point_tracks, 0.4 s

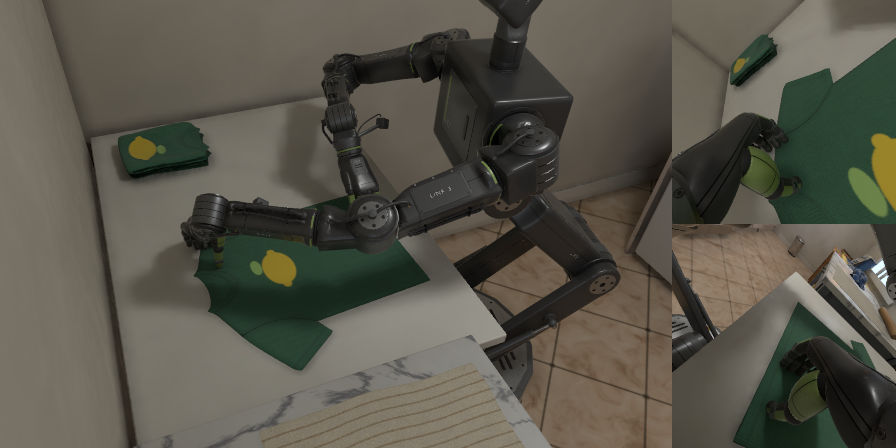R 66 -35 1385, -2 76 65, 44 60 -67, 52, tips 15 13 125, 21 80 125, 4 80 125, -12 81 122, -27 83 109. L -265 62 1262, -3 75 66, 44 60 -67, 52, tips 15 -14 125, 21 -81 126, 4 -80 125, -12 -81 122, -27 -83 109. Base. Camera 899, 2 -75 -66
0: (365.6, 167.1, 1.306)
1: (355.7, 199.8, 1.409)
2: (369.9, 217.4, 1.360)
3: (0.015, 0.013, 0.125)
4: (0.021, 0.080, 0.125)
5: (0.004, 0.080, 0.125)
6: (-0.012, 0.081, 0.122)
7: (-0.027, 0.083, 0.109)
10: (206.5, 209.3, 1.183)
11: (218.0, 262.5, 1.238)
12: (208.2, 241.4, 1.286)
13: (0.015, -0.014, 0.125)
14: (0.021, -0.081, 0.126)
15: (0.004, -0.080, 0.125)
16: (-0.012, -0.081, 0.122)
17: (-0.027, -0.083, 0.109)
base: (0.000, 0.000, 0.000)

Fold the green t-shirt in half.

0: (365.0, 168.2, 1.310)
1: (356.3, 202.0, 1.409)
2: (368.5, 217.0, 1.367)
3: (0.015, 0.018, 0.124)
4: (0.021, 0.076, 0.125)
5: (0.004, 0.075, 0.125)
6: (-0.012, 0.076, 0.122)
7: (-0.027, 0.077, 0.109)
10: (206.5, 210.3, 1.184)
11: (217.5, 261.9, 1.242)
12: (208.9, 243.5, 1.284)
13: (0.015, -0.018, 0.124)
14: (0.021, -0.076, 0.126)
15: (0.004, -0.076, 0.125)
16: (-0.012, -0.076, 0.122)
17: (-0.027, -0.077, 0.109)
